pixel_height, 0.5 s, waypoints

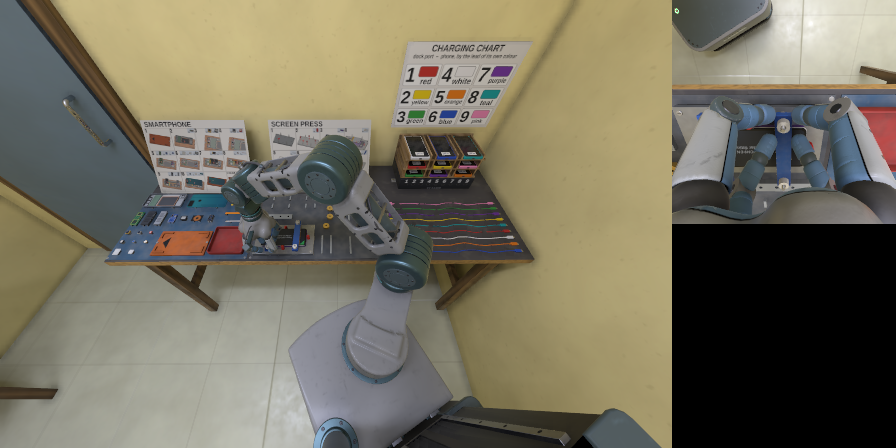R -243 658 425, 0 100 0, -71 0 70, 33, tips 0 -26 157, 25 0 158, 0 26 157, -25 0 157. Base. Head -27 52. Camera 717, 0 79 62, 100 0 0

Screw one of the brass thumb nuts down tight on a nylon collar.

R266241069500497500504t500499500i503500500m500502500r498500500 B500500500
